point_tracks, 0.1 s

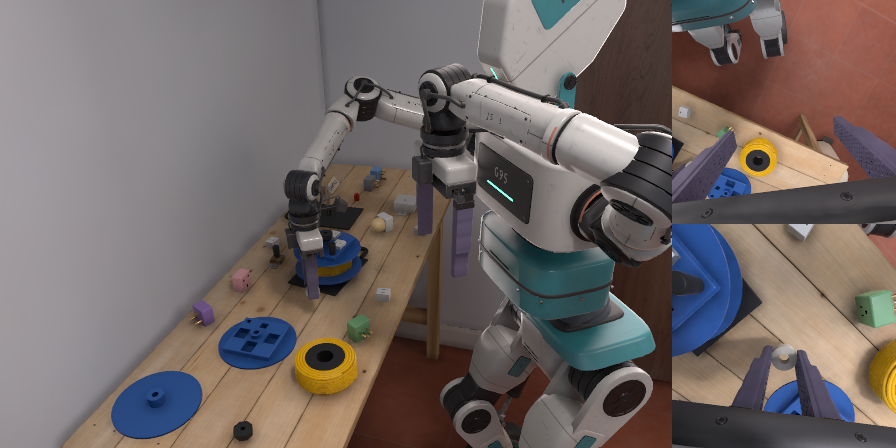R -55 149 1278, 6 88 47, 23 44 -87, 31. L 171 37 908, 6 88 47, 24 44 -86, 128. Base. Camera 794, -7 -88 -47
0: (306.4, 242.5, 1.223)
1: (308.7, 282.0, 1.300)
2: (313.0, 293.9, 1.257)
10: (441.9, 177.8, 0.851)
11: (459.5, 268.9, 0.844)
12: (423.1, 225.2, 0.972)
base: (0.000, 0.000, 0.000)

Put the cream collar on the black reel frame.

0: (305.0, 222.4, 1.206)
1: (308.7, 266.9, 1.270)
2: (310.3, 271.5, 1.253)
10: (442.0, 177.7, 0.851)
11: (459.6, 268.8, 0.843)
12: (423.2, 225.1, 0.971)
